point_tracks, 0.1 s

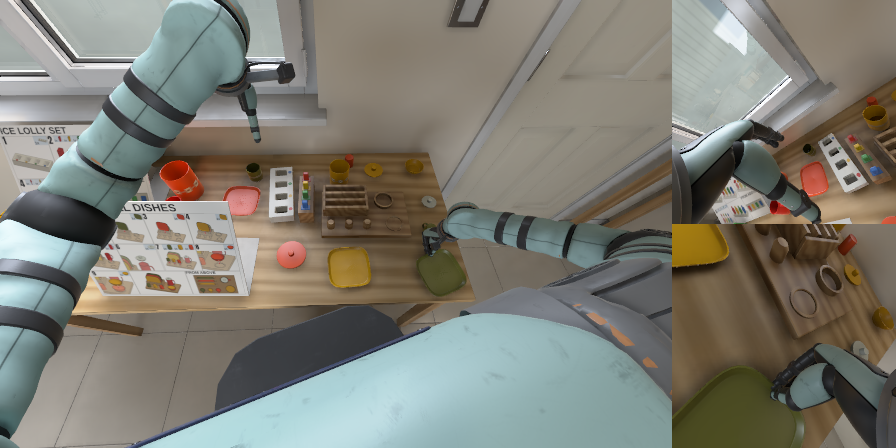R 297 91 768, 14 82 55, -30 -50 81, 0, tips 12 34 104, 18 41 105, 1 43 104. L -160 -198 465, -2 51 86, 33 81 -48, 81, tips 13 10 103, 18 -89 104, 3 -89 105. Base. Camera 727, 2 -51 -86
0: (432.0, 220.3, 0.702)
1: (430.7, 253.7, 0.760)
2: (426.9, 249.9, 0.776)
3: (0.012, 0.034, 0.104)
4: (0.018, 0.041, 0.105)
5: (0.001, 0.043, 0.104)
10: (229.0, 48.7, 0.362)
11: (255.9, 136.3, 0.441)
12: (247.4, 104.3, 0.489)
13: (0.013, 0.010, 0.103)
14: (0.018, -0.089, 0.104)
15: (0.003, -0.089, 0.105)
base: (0.000, 0.000, 0.000)

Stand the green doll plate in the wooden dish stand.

0: (435.0, 216.5, 0.683)
1: (433.5, 250.9, 0.741)
2: (429.5, 247.1, 0.758)
3: (0.018, 0.069, 0.081)
4: (0.015, 0.016, 0.089)
5: (0.005, 0.033, 0.098)
10: (228.6, 48.8, 0.361)
11: (255.7, 136.4, 0.440)
12: (247.2, 104.3, 0.489)
